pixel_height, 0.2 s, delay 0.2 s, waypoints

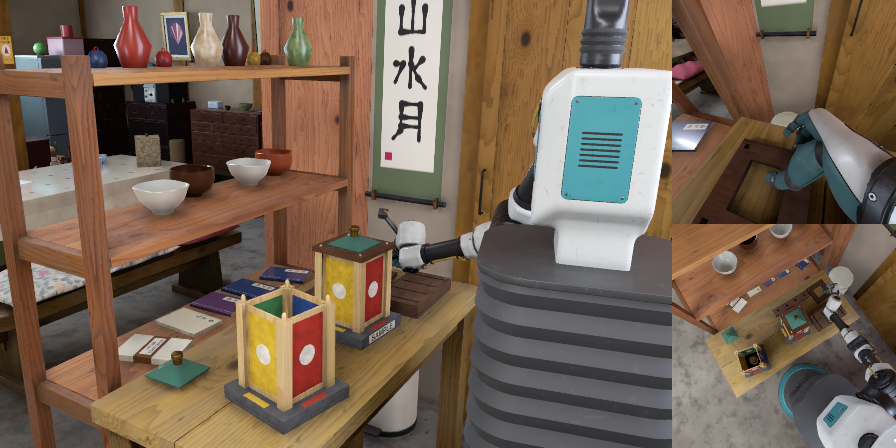R 138 608 1694, -56 76 32, 49 0 87, 42, tips 15 8 124, 15 86 125, 7 43 74, -10 40 66, -22 39 60. Base. Camera 640, 0 27 96, 100 -1 0

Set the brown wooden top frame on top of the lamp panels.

R374268014500498500491t500506500i500492500m500500500r500500500l501500499 B500500500
